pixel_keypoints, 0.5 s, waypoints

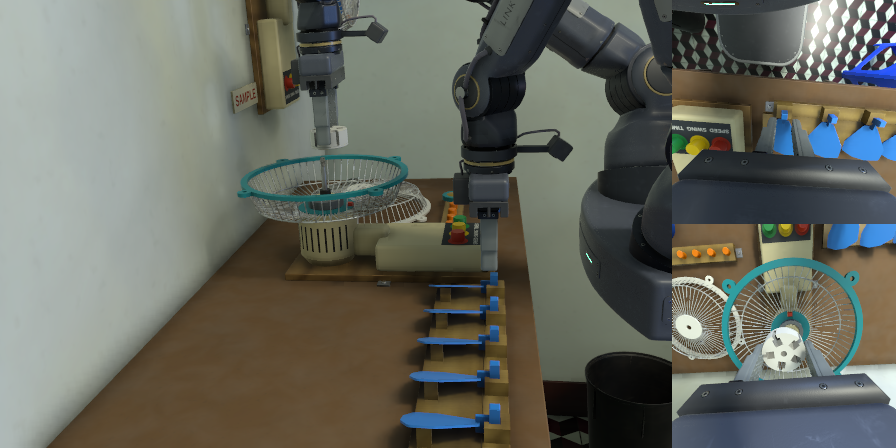R -12 -141 1044, 8 95 32, -18 33 -93, 56. L 204 44 904, 7 95 31, -21 32 -92, 22. Base. Camera 407, -8 -95 -31

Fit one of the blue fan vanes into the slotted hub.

R476250489488362488477377492 L651417500 B500500500
